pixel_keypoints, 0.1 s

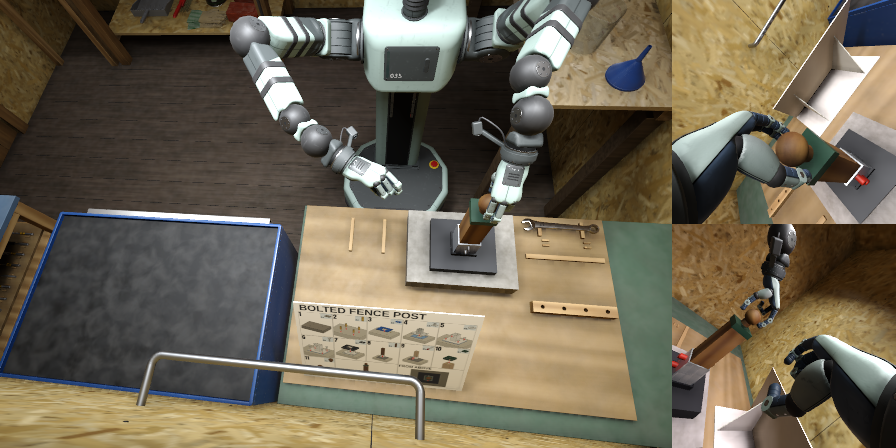R 122 -68 865, 57 61 55, 59 16 -79, 20, tips 14 17 90, 14 62 92, 5 36 62, -8 34 56. L 335 -45 827, 8 37 92, 23 -91 35, 53, tips 13 -7 105, 20 -72 105, 5 -72 106, -8 -34 56. Base. Camera 1136, -9 -38 -92

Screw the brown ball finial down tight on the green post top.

R525398500548453496558454503t500500500m500500500r500500499 L672427499647448499658488499t500500500i500500500m500500500r500500499 B500500500
